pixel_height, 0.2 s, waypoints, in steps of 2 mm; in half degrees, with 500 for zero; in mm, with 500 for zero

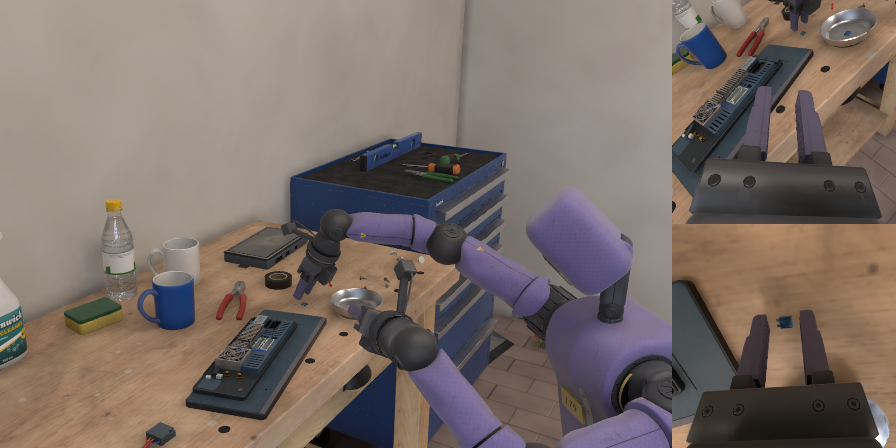R -64 605 1340, -38 90 22, 51 0 86, 24. L 46 500 1022, -38 13 92, 85 45 28, 19. Camera 1518, 0 32 95, 100 -1 0

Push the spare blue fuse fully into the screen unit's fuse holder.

R302294452500500500500 L361312509499499500500
